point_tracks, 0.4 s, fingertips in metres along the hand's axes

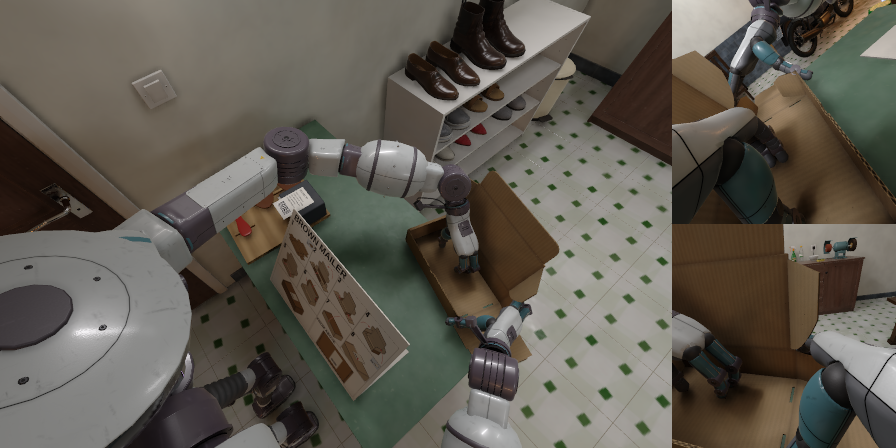R 392 229 867, -12 -7 99, 95 -30 10, 119, tips 17 -34 139, 26 153 136, 6 152 139. L 356 100 971, 8 51 86, -42 -76 49, 71, tips 21 -9 154, 29 -98 155, 6 -102 155. Base. Camera 1735, -7 -50 -86
0: (507.4, 323.9, 0.748)
1: (455.2, 315.3, 0.860)
2: (501.3, 298.6, 0.874)
3 thumb: (0.017, -0.034, 0.139)
4 index: (0.026, 0.153, 0.136)
5 middle: (0.006, 0.152, 0.139)
10: (461.5, 237.1, 0.868)
11: (442.5, 243.7, 0.994)
12: (460.4, 267.9, 0.949)
13 thumb: (0.021, -0.009, 0.154)
14 index: (0.029, -0.098, 0.155)
15 middle: (0.006, -0.102, 0.155)
base: (0.000, 0.000, 0.000)

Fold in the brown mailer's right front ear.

0: (501.1, 312.5, 0.763)
1: (450.6, 307.0, 0.875)
2: (495.4, 289.9, 0.889)
3 thumb: (0.022, -0.033, 0.140)
4 index: (0.030, 0.150, 0.138)
10: (459.8, 240.7, 0.882)
11: (442.2, 248.1, 1.004)
12: (457.2, 268.9, 0.966)
13 thumb: (0.022, -0.021, 0.154)
14 index: (0.030, -0.095, 0.154)
15 middle: (0.006, -0.099, 0.154)
